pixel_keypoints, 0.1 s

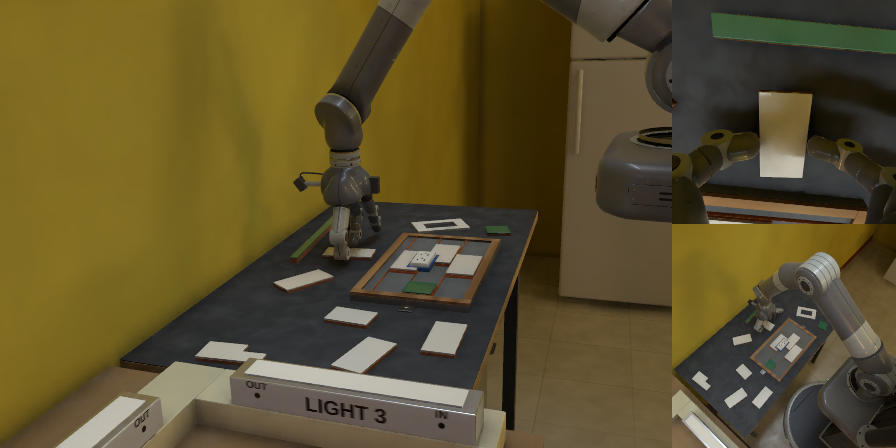R 26 53 1390, 5 95 30, 25 -30 92, 44, tips 0 -35 158, 30 124 157, 0 32 160, -30 125 157. Base. Camera 462, -5 -96 -29

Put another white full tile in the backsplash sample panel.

R509451500508546502516532498t500506500i500500501m500496500r500501500
